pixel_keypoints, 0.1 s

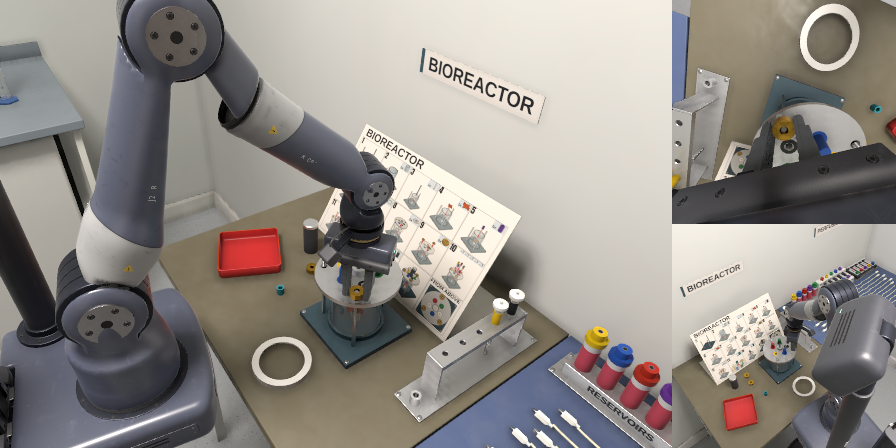R 36 115 863, -3 80 60, -94 -22 25, 26. Base. Camera 772, 2 -80 -60

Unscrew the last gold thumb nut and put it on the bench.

R524517500525597508514598492 B500500500
